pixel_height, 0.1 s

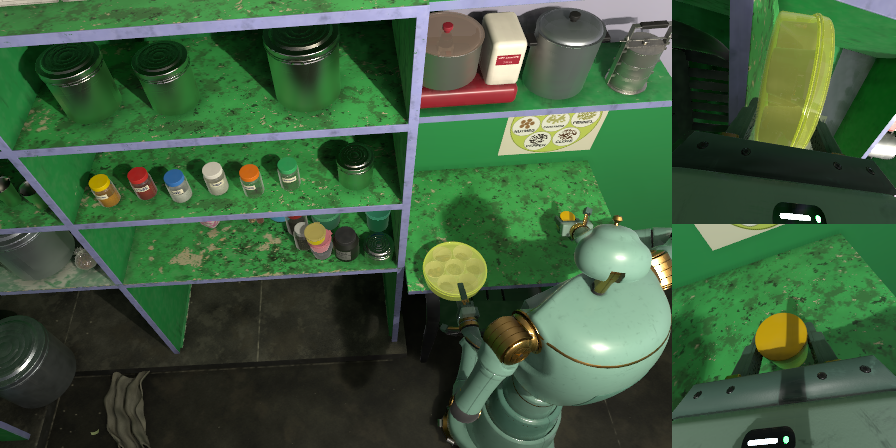R 802 1704 1182, -1 55 84, 100 2 0, 55. L 357 1740 898, -9 2 100, 0 -100 2, 64. Base. Camera 1800, -5 82 57, 100 6 0

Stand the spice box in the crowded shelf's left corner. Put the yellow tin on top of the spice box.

R560223114501489500493 L464291063501511501495
